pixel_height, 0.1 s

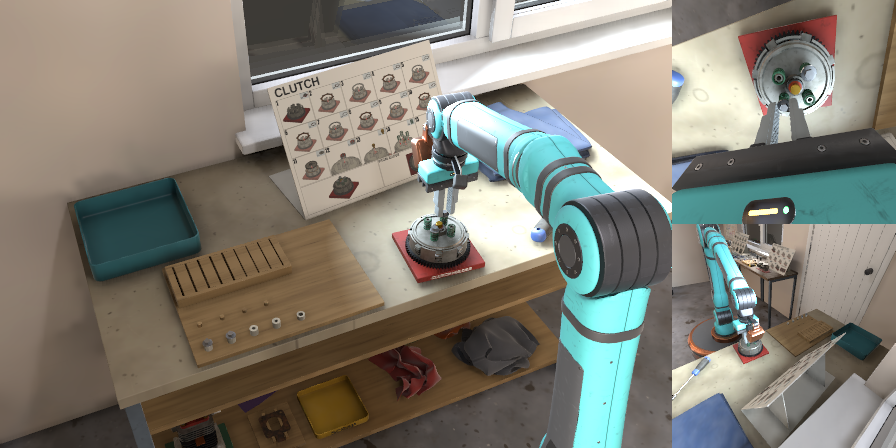R 199 1001 1215, 0 100 0, -94 0 -35, 16. Camera 1103, -2 65 76, 100 2 0

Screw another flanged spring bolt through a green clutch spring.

R444208102500429500500
